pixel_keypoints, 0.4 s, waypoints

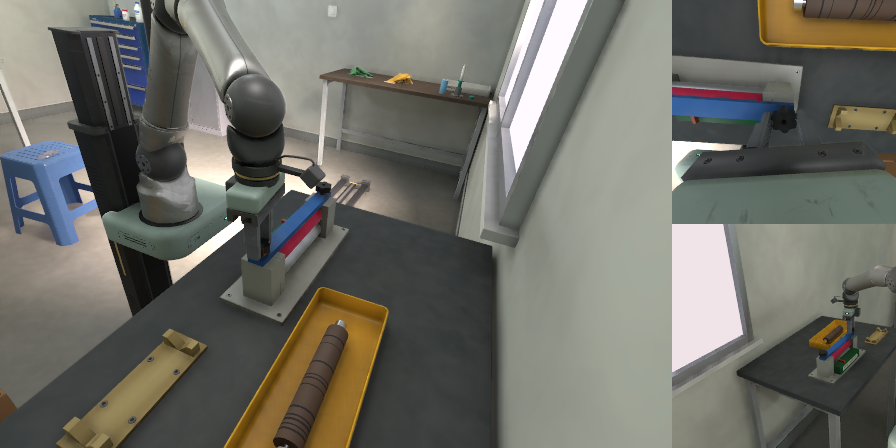R -127 34 563, -10 84 53, -22 50 -84, 35. Camera 1270, 10 -84 -53

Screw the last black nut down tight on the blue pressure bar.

R421431500432513508414546491
